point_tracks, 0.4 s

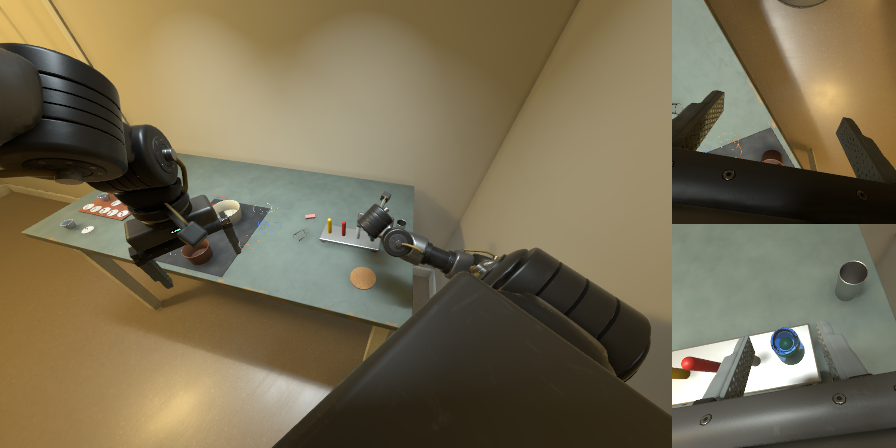R 142 -2 814, 17 3 98, 97 17 -18, 62. L -244 71 412, 0 71 70, -79 43 -44, 110. Camera 684, 0 -71 -70
0: (374.1, 221.4, 0.696)
1: (363.0, 220.6, 0.821)
2: (385.5, 224.3, 0.807)
10: (168.3, 213.3, 0.328)
11: (162.4, 280.9, 0.384)
12: (237.0, 245.2, 0.441)

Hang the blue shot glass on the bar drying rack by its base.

0: (374.2, 221.7, 0.730)
1: (365.9, 221.4, 0.854)
2: (382.7, 224.2, 0.843)
10: (168.2, 213.3, 0.328)
11: (162.4, 280.9, 0.384)
12: (237.0, 245.2, 0.440)
